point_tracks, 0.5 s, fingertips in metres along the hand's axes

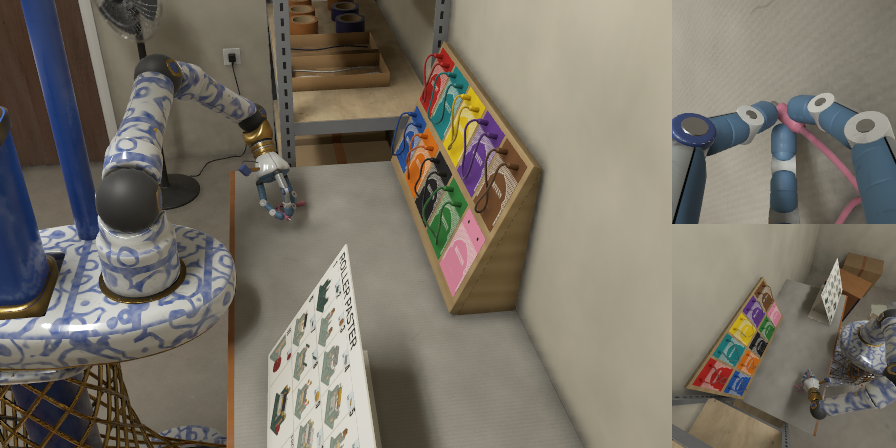R -121 -30 1645, 35 93 -12, -33 24 91, 8, tips 0 -14 146, 14 3 147, -7 4 146. Base. Camera 963, -1 -82 -57
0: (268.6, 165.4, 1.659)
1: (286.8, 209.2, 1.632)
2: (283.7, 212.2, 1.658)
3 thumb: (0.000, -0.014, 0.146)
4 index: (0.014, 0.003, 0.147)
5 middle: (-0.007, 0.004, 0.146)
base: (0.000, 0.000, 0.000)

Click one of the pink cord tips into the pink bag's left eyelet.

0: (267.5, 122.6, 1.571)
1: (290.6, 168.0, 1.558)
2: (286.0, 171.1, 1.573)
4 index: (0.000, 0.002, 0.142)
5 middle: (0.007, 0.004, 0.139)
